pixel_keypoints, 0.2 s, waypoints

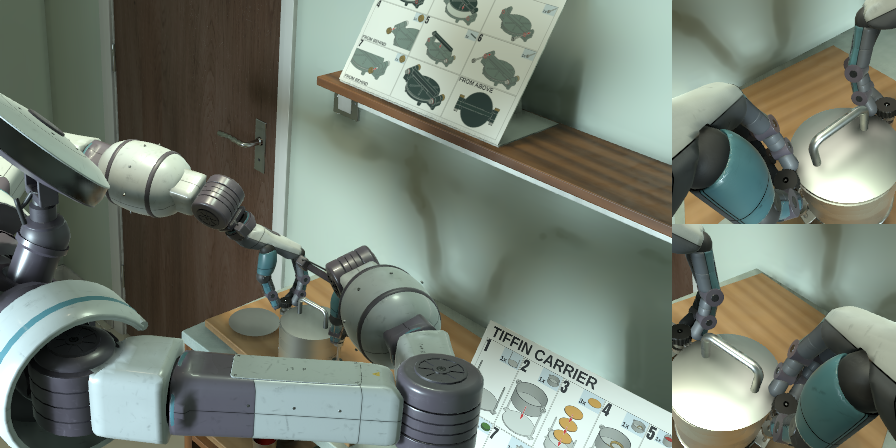R 7 208 1930, -29 79 55, 47 -38 79, 17, tips 18 41 152, 34 76 155, 10 80 154. L -106 152 2021, 7 96 26, -85 19 -49, 17, tips 23 -39 153, 34 -78 154, 9 -75 154. Base. Camera 2075, 7 -88 -47

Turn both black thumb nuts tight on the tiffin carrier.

R521588500500660503505652496t502513496i498491497m500497499 L443525500443610501452607498t499478493i499510497m500510496 B500500500
